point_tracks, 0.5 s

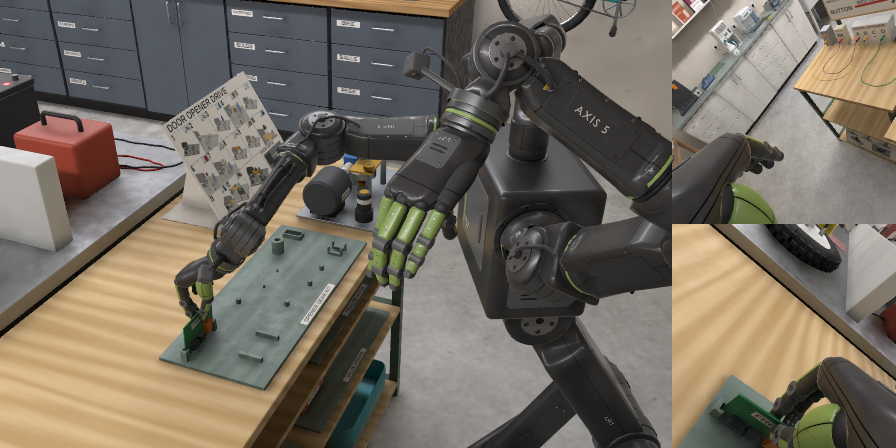R -264 174 1396, 1 86 51, -92 -18 33, 0, tips 15 42 124, 23 53 126, 5 54 125, -9 40 58, -21 40 53. L 88 28 798, 1 86 51, 74 -35 58, 96, tips 15 12 123, 21 -106 124, 4 -106 125, -13 -107 122, -28 -104 102. Base. Camera 939, -1 -86 -51
0: (191.2, 261.1, 1.336)
1: (202.7, 314.4, 1.393)
2: (193.8, 312.0, 1.400)
3: (0.015, 0.042, 0.124)
4: (0.023, 0.053, 0.126)
5: (0.005, 0.054, 0.125)
6: (-0.009, 0.040, 0.058)
7: (-0.021, 0.040, 0.053)
10: (419.5, 148.6, 0.738)
11: (448.5, 229.5, 0.832)
12: (377.4, 268.5, 0.765)
13: (0.015, 0.012, 0.123)
14: (0.021, -0.106, 0.124)
15: (0.004, -0.106, 0.125)
16: (-0.013, -0.107, 0.122)
17: (-0.028, -0.104, 0.102)
base: (0.000, 0.000, 0.000)

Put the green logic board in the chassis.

0: (201.0, 213.8, 1.321)
1: (212.2, 269.6, 1.379)
2: (203.1, 267.4, 1.385)
3: (0.018, 0.064, 0.114)
4: (0.020, 0.040, 0.120)
5: (0.005, 0.044, 0.119)
6: (-0.010, 0.041, 0.057)
7: (-0.021, 0.041, 0.052)
10: (419.8, 148.7, 0.737)
11: (448.8, 229.7, 0.831)
12: (377.7, 268.7, 0.764)
